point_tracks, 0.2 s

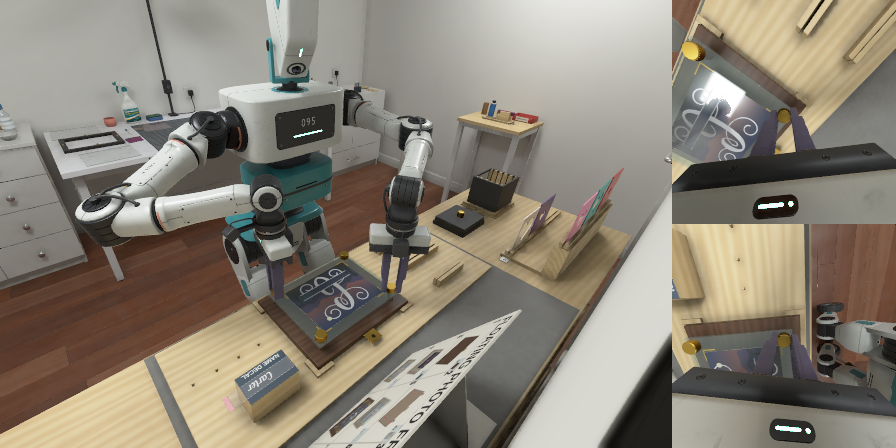R -143 157 792, -3 84 54, -47 -48 74, 24. L 136 152 809, -3 84 54, 100 5 -3, 24. Base. Camera 626, 3 -84 -53
0: (271.4, 248.2, 0.727)
1: (278.4, 294.2, 0.775)
2: (272.3, 282.8, 0.808)
10: (396.5, 245.5, 0.745)
11: (399.2, 285.4, 0.809)
12: (381.4, 284.5, 0.810)
base: (0.000, 0.000, 0.000)

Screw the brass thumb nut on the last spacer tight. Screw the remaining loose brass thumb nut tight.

0: (271.0, 248.3, 0.727)
1: (279.4, 295.6, 0.772)
2: (270.5, 281.7, 0.811)
10: (396.6, 245.4, 0.745)
11: (401.5, 285.0, 0.810)
12: (379.3, 284.8, 0.809)
